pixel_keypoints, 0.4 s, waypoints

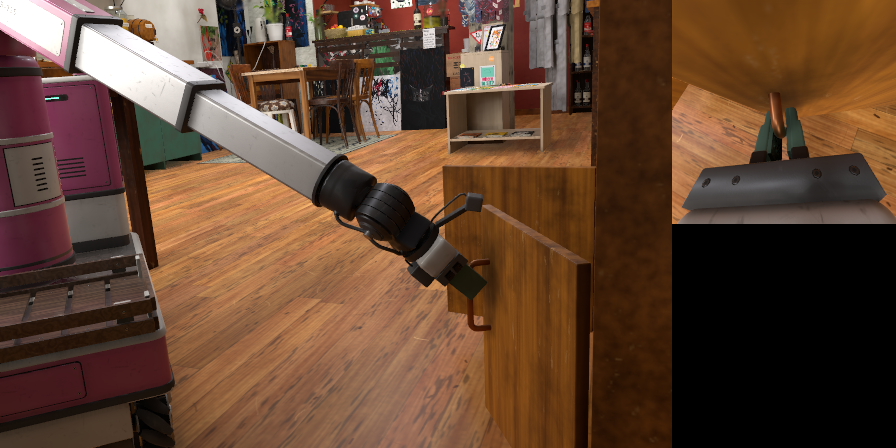R 213 95 967, 76 62 21, 9 22 -97, 10. Camera 642, -8 -97 -23

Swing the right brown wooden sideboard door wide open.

R531539444580602465587607476
